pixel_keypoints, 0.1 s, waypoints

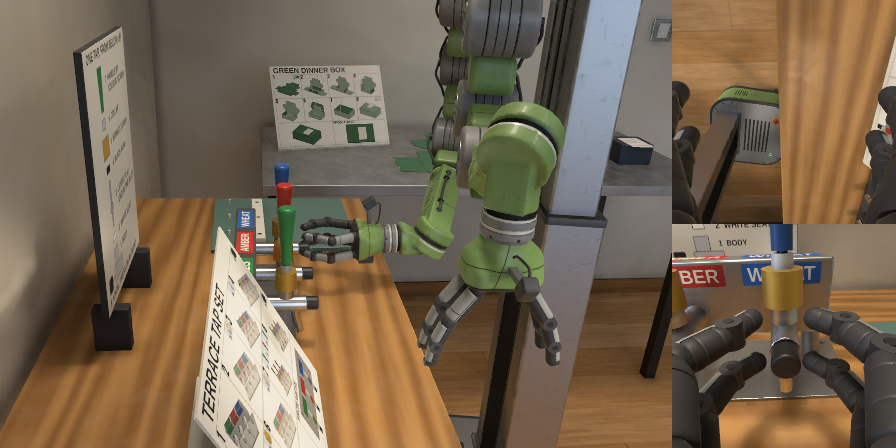R -56 32 1324, -100 2 -9, -9 -39 92, 28, tips 18 -22 147, 18 22 147, -18 22 147, -18 -22 147. L 185 149 795, -4 92 39, -100 -1 -8, 126, tips 18 74 147, 18 -74 147, -18 -74 147, -18 74 147. Base. Camera 648, 4 -92 -39

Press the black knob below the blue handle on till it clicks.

R536521502478531500477514504t500500500i500500500m500500500r500499500 L664549500591682500708682499 B500500500
